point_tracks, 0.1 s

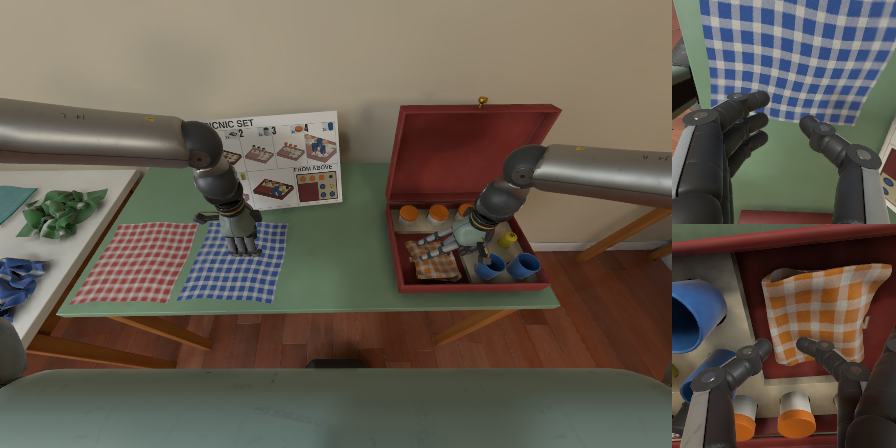R 340 79 682, 0 57 82, -100 0 0, 24, tips 0 -21 145, 23 101 131, 0 20 146, -23 101 131. L -228 50 650, 0 59 81, -1 -81 59, 30, tips 0 25 145, 23 -22 146, 0 -23 147, -23 -23 147. Base. Head 0 54. Camera 670, 0 -58 -81
0: (475.0, 227.1, 0.583)
1: (462.5, 250.7, 0.682)
2: (447.2, 250.8, 0.682)
3: (0.000, -0.021, 0.145)
4: (0.023, 0.101, 0.131)
5: (0.000, 0.020, 0.146)
6: (-0.023, 0.101, 0.131)
10: (235.6, 214.1, 0.552)
11: (252.3, 233.7, 0.664)
12: (248.6, 249.5, 0.635)
13: (0.000, 0.025, 0.145)
14: (0.023, -0.022, 0.146)
15: (0.000, -0.023, 0.147)
16: (-0.023, -0.023, 0.147)
base: (0.000, 0.000, 0.000)
head: (-0.001, 0.948)

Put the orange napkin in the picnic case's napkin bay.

0: (473.7, 230.4, 0.594)
1: (461.7, 253.1, 0.693)
2: (446.4, 253.0, 0.693)
4: (0.023, 0.103, 0.129)
6: (-0.023, 0.103, 0.129)
10: (235.6, 214.0, 0.552)
11: (252.4, 233.5, 0.664)
12: (248.6, 249.6, 0.635)
15: (0.000, -0.024, 0.147)
